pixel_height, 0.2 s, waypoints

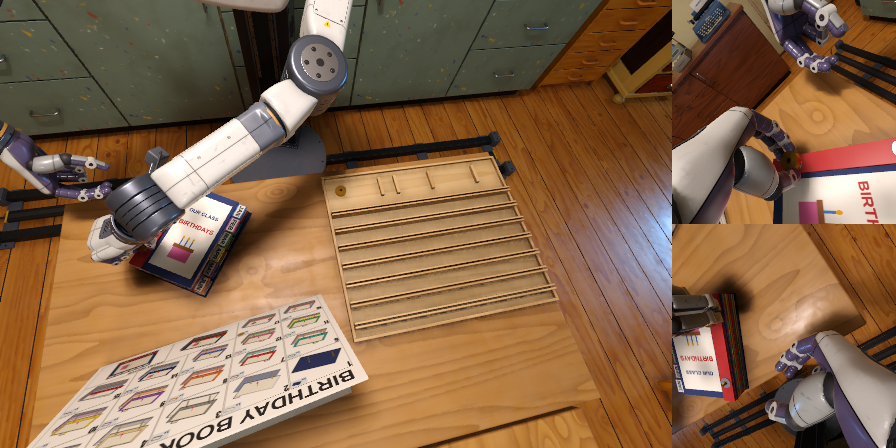R -417 555 324, 87 43 25, -30 85 -43, 36, tips 15 22 125, 24 73 126, 6 72 125, -10 40 67, -21 39 60. L -330 586 197, -1 100 0, 100 1 2, 17, tips 16 -30 124, 24 -63 126, 7 -61 125, -10 -43 56, -22 -42 51. Base. Camera 656, 7 92 40, 100 -8 0

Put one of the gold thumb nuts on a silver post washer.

R101177101500500500501t500500500i500500499m500500500l500501500 L140244069500500500485t500493498i499506498m500502499r500500500l500500500 B500500500
